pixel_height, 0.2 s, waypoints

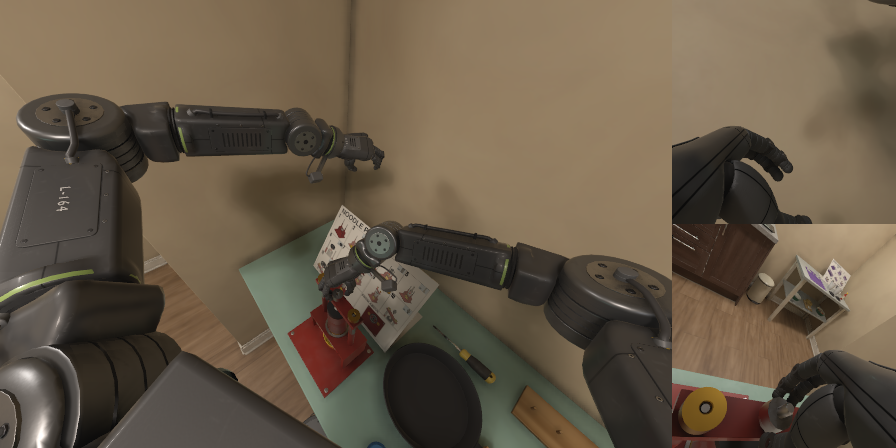R 6 510 274, 1 100 0, -99 1 -10, 28, tips 12 19 105, 21 60 106, 4 59 105, -9 35 49, -18 34 44. L 73 294 508, 27 79 55, -96 27 8, 41, tips 12 -13 105, 20 -66 106, 5 -66 105, -8 -34 55, -18 -33 50. Base. Camera 801, 0 70 71, 100 0 0

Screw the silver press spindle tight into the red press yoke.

R337293292500461502499t500501500i500500500m501500500r500500502l501499501 L364165507500500500499t500500500i500500500m500500500r500500500l500500500 B500500500
